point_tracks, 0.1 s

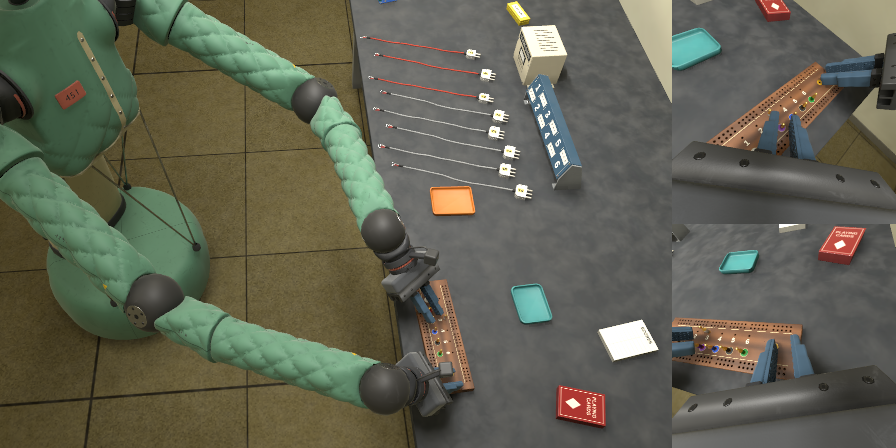R 229 306 1297, 69 9 72, 43 75 -51, 20. L 201 185 1361, 52 82 24, -72 57 -39, 16. Camera 2075, 1 -56 -83
0: (414.5, 383.5, 1.211)
1: (446.1, 369.7, 1.307)
2: (456.6, 387.1, 1.286)
10: (403.8, 265.5, 1.332)
11: (426.4, 317.7, 1.354)
12: (437.9, 307.0, 1.368)

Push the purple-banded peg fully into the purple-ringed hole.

0: (414.7, 384.6, 1.216)
1: (445.8, 371.0, 1.313)
2: (456.1, 388.4, 1.293)
10: (404.1, 266.0, 1.332)
11: (425.8, 319.0, 1.353)
12: (439.1, 306.6, 1.369)
